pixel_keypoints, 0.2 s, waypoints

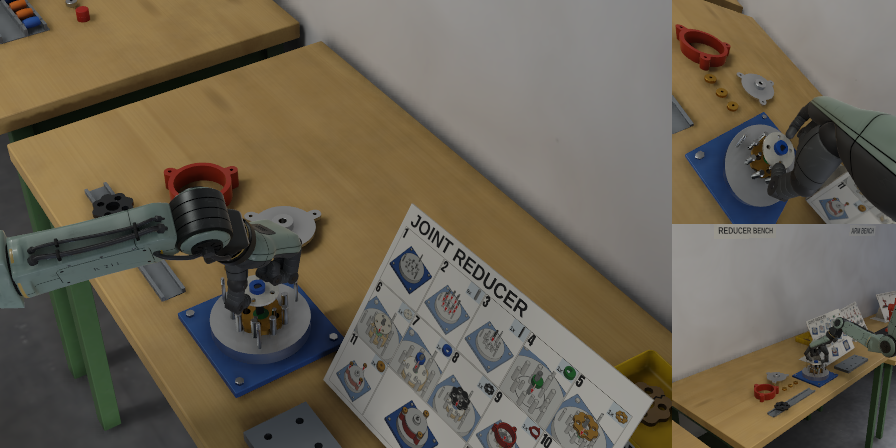R -110 99 1510, 0 76 65, 61 -52 60, 32, tips 21 22 133, 21 90 135, 8 54 76, -14 52 68. Base. Camera 1975, 0 -76 -66

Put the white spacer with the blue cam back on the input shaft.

R421514503417616506433596500t500505498i500495499m500499501r500500500 B500500500
